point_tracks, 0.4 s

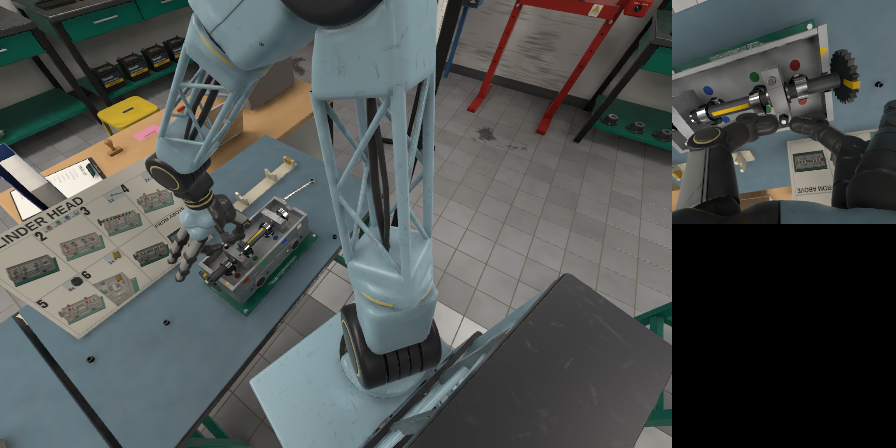R -290 56 751, 0 60 80, -80 48 -36, 12, tips 0 -19 158, 30 125 156, 0 17 160, -30 124 157. Base. Camera 780, 0 -61 -79
0: (208.7, 215.7, 0.655)
1: (230.6, 241.2, 0.756)
2: (219.1, 247.3, 0.745)
3: (0.000, -0.019, 0.158)
4: (0.030, 0.125, 0.156)
5: (0.000, 0.017, 0.160)
6: (-0.030, 0.124, 0.157)
base: (0.000, 0.000, 0.000)

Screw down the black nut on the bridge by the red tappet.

0: (208.7, 215.4, 0.656)
1: (229.5, 241.6, 0.756)
2: (220.1, 246.5, 0.747)
3: (0.000, -0.015, 0.158)
4: (0.030, 0.125, 0.157)
5: (0.000, 0.013, 0.160)
